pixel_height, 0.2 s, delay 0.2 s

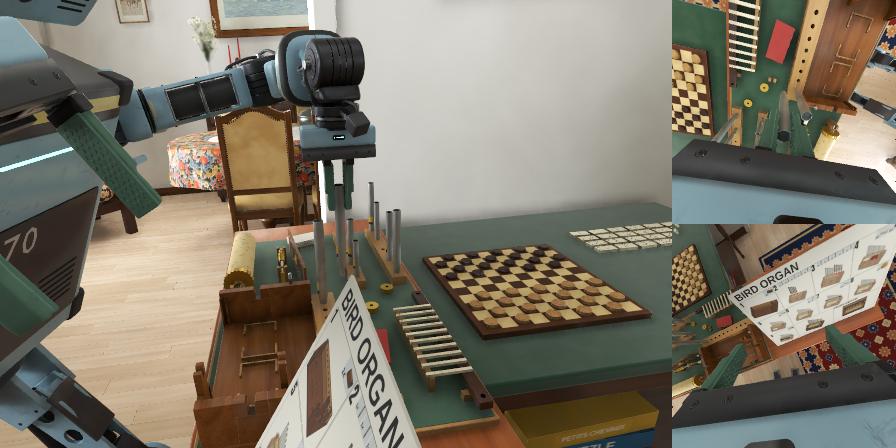R -144 89 227, 50 87 7, -5 11 -99, 110. L -5 214 662, -1 100 0, -99 -1 -12, 15. Base. Camera 453, -2 36 93, 100 5 0

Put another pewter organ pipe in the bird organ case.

R091238365 L323226210500497499485 B500500500
